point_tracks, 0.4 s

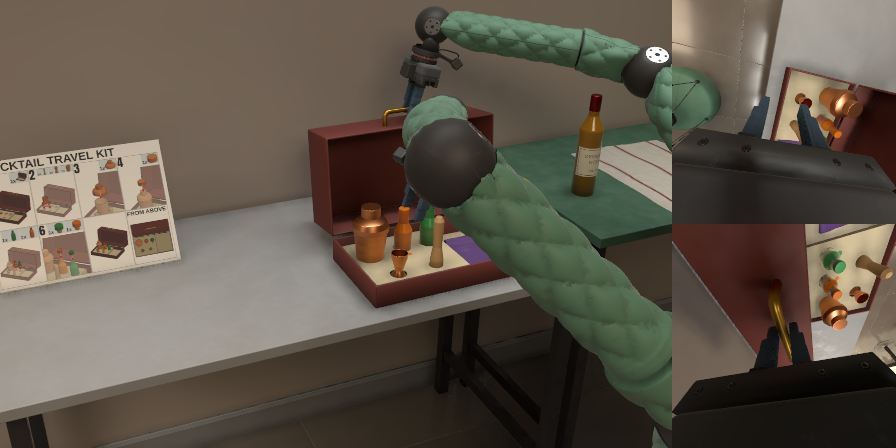R 181 -282 1947, -24 91 35, 39 42 -82, 16. L 158 -32 1609, -23 83 52, -39 -56 73, 40. Base. Camera 956, 0 -89 -45
0: (422.3, 60.7, 1.905)
1: (405.2, 106.2, 1.962)
2: (412.1, 110.7, 1.932)
10: (430.1, 155.8, 1.548)
11: (406.2, 199.2, 1.631)
12: (419.7, 215.4, 1.587)
base: (0.000, 0.000, 0.000)

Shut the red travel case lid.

0: (430.9, 62.6, 1.864)
1: (413.0, 108.1, 1.926)
2: (420.1, 113.3, 1.897)
10: (430.0, 155.9, 1.548)
11: (406.1, 199.2, 1.631)
12: (419.6, 215.4, 1.588)
